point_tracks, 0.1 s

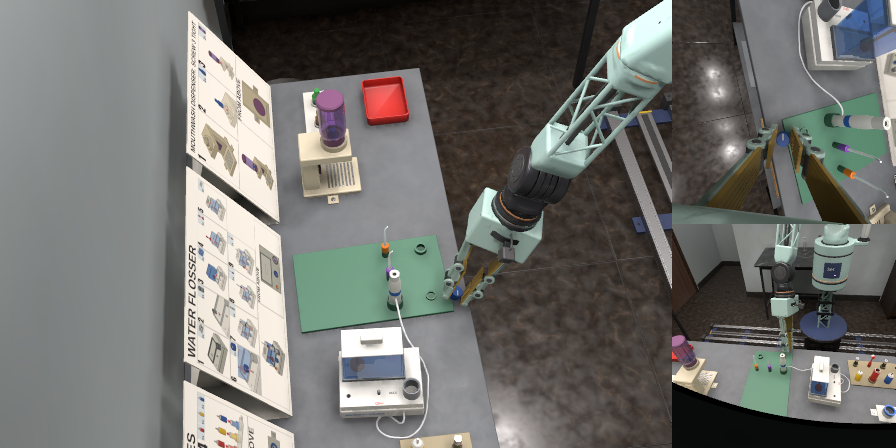R 247 132 1758, -31 64 70, -93 -37 -8, 26. Camera 1546, -6 -59 -81
0: (484.4, 252.0, 1.673)
1: (469.1, 293.1, 1.760)
2: (448.1, 284.8, 1.756)

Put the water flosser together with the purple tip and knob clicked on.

0: (485.0, 249.7, 1.665)
1: (463.7, 288.8, 1.751)
2: (454.5, 285.1, 1.749)
